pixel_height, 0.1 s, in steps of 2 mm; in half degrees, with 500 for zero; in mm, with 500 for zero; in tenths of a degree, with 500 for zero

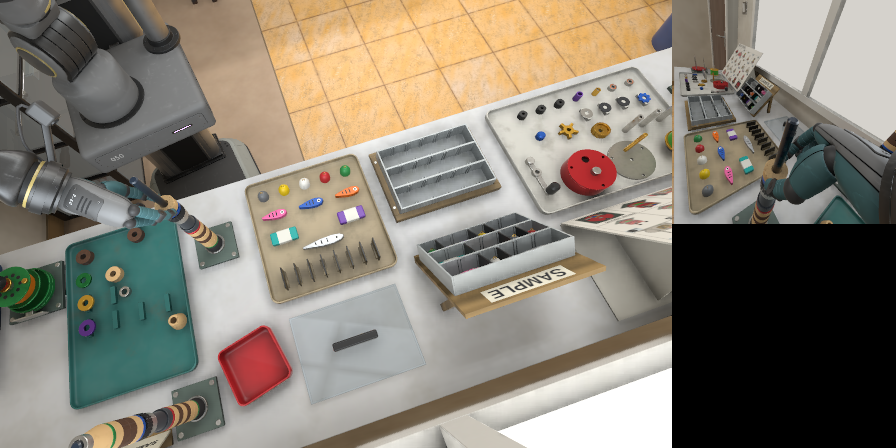R -282 450 207, 33 87 38, 76 0 -66, 15, tips 12 21 104, 13 58 105, 5 38 53. Base. Camera 1419, -5 93 35, 100 6 0

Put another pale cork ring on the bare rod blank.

R163205482500500500485t500503500i500497500m500500500 B500500500
